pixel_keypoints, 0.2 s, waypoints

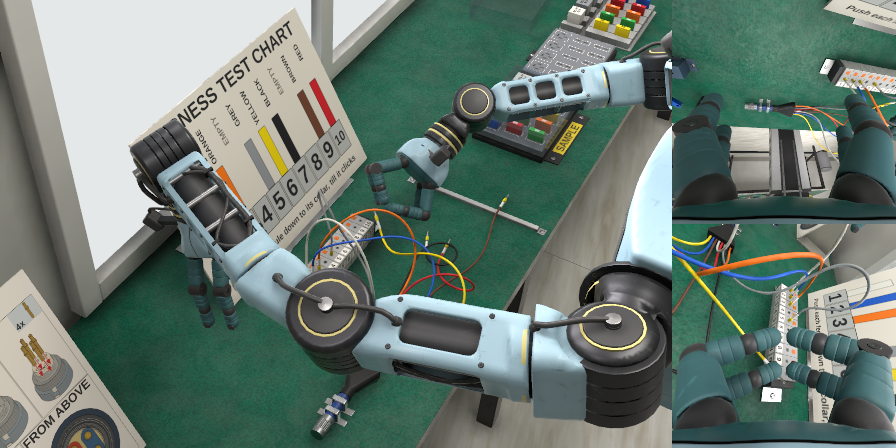R 67 -19 1483, -67 74 -9, -73 -67 -14, 3, tips 19 -10 109, 19 10 109, -19 10 109, -19 -10 109. L -129 75 1275, 32 70 64, 33 -71 62, 112, tips 19 66 131, 19 -66 131, -19 -66 131, -19 66 131. Base. Camera 1121, 1 -71 -70

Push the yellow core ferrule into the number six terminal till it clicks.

R587395504540480493531468496t500500500i500500500m500500500r500500500 L366487500 B500500500
